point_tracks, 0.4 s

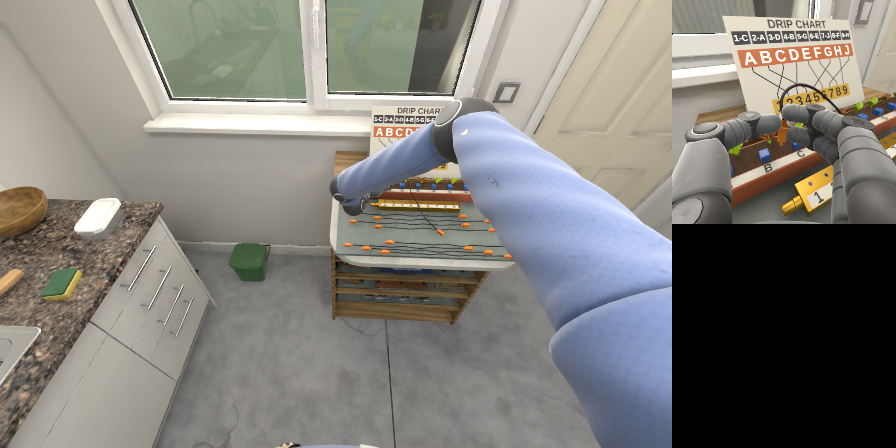R 177 -209 1158, 44 -55 71, 88 40 -24, 2, tips 0 -14 158, 15 7 159, -15 13 160. Base. Camera 1713, 0 -68 -73
0: (368.3, 184.5, 1.073)
1: (376.6, 169.9, 1.161)
2: (381.6, 171.9, 1.155)
3: (0.000, -0.014, 0.158)
4: (0.015, 0.007, 0.159)
5: (-0.015, 0.013, 0.160)
base: (0.000, 0.000, 0.000)

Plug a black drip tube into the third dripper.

0: (379.2, 185.7, 1.098)
1: (384.1, 167.9, 1.178)
2: (388.9, 168.9, 1.174)
3: (0.000, -0.006, 0.153)
4: (0.015, 0.002, 0.156)
5: (-0.015, 0.005, 0.157)
base: (0.000, 0.000, -0.001)
